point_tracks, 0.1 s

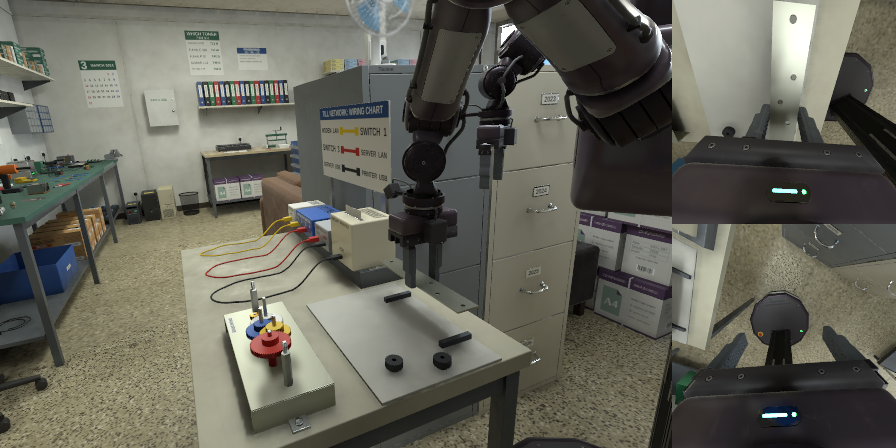R 358 -104 866, 6 96 27, 57 -26 78, 110. L 154 95 671, 5 96 28, 92 -16 36, 39. Base. Camera 372, -5 -96 -27
0: (493.6, 124.0, 0.833)
1: (483.1, 182.7, 0.815)
2: (497.2, 173.5, 0.917)
10: (422.1, 211.1, 0.637)
11: (435.1, 272.9, 0.681)
12: (407.2, 279.8, 0.660)
base: (0.000, 0.000, 0.000)

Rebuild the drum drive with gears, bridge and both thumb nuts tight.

0: (493.8, 123.9, 0.833)
1: (483.3, 182.7, 0.815)
2: (497.4, 173.5, 0.917)
10: (408.2, 194.4, 0.620)
11: (420.2, 259.5, 0.662)
12: (396.0, 265.1, 0.644)
